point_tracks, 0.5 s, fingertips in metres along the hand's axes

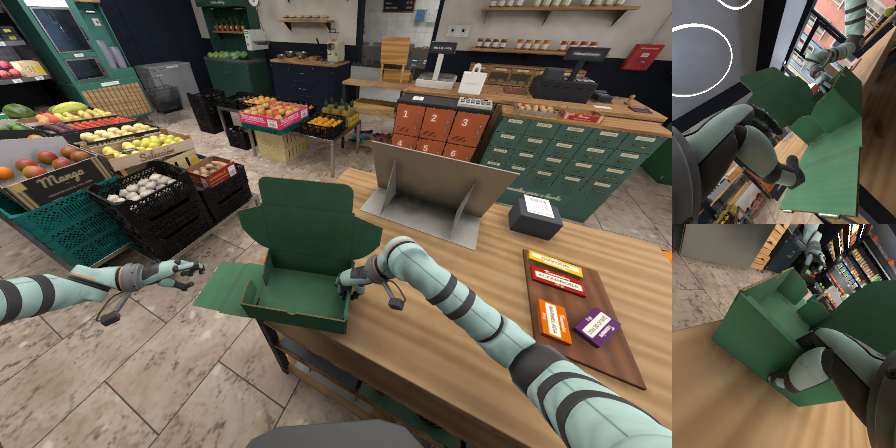R 31 184 580, -7 72 69, -97 -22 13, 4, tips 15 28 104, 24 44 105, 3 46 104. L -343 138 564, 62 39 69, -69 68 24, 22, tips 14 -15 91, 13 -63 91, 5 -37 62. Base. Camera 1417, 1 -74 -67
0: (353.0, 266.8, 0.498)
1: (351.6, 295.4, 0.579)
2: (342.6, 293.0, 0.582)
3 thumb: (0.015, 0.028, 0.104)
4 index: (0.024, 0.044, 0.105)
5 middle: (0.003, 0.046, 0.104)
10: (141.1, 265.5, 0.482)
11: (194.2, 282.9, 0.569)
12: (203.5, 272.5, 0.559)
13 thumb: (0.014, -0.015, 0.091)
14 index: (0.013, -0.063, 0.091)
15 middle: (0.005, -0.037, 0.062)
base: (0.000, 0.000, 0.000)

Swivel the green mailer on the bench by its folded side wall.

0: (362.8, 258.5, 0.516)
1: (359.5, 287.1, 0.597)
2: (352.1, 285.7, 0.598)
3 thumb: (0.015, 0.049, 0.096)
4 index: (0.016, 0.030, 0.098)
5 middle: (0.003, 0.042, 0.102)
10: (140.9, 265.5, 0.482)
11: (194.0, 282.9, 0.569)
12: (203.3, 272.5, 0.559)
14 index: (0.013, -0.064, 0.091)
